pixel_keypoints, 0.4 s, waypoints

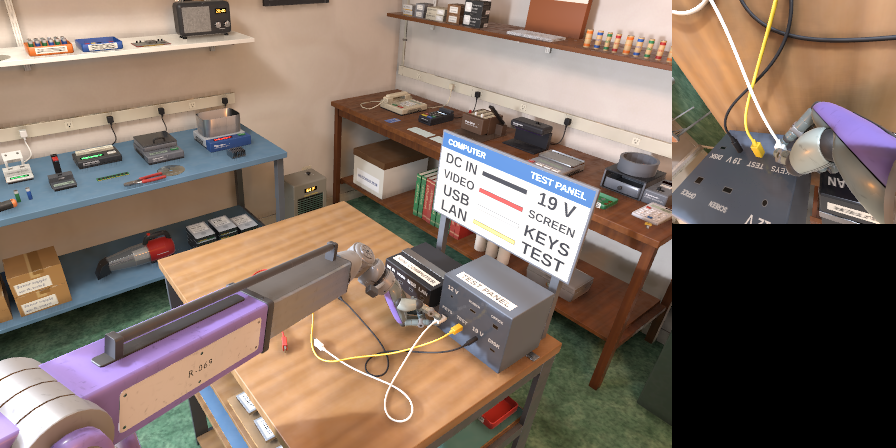R 235 220 1153, 97 16 -20, -4 86 50, 0, tips 15 45 122, 16 62 122, 6 33 71, -8 29 64, -17 31 56. Base. Camera 825, 2 -86 -50

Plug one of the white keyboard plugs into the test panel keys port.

R548624502t501513494i502488497m500500499r500501499l501500501 B500500500
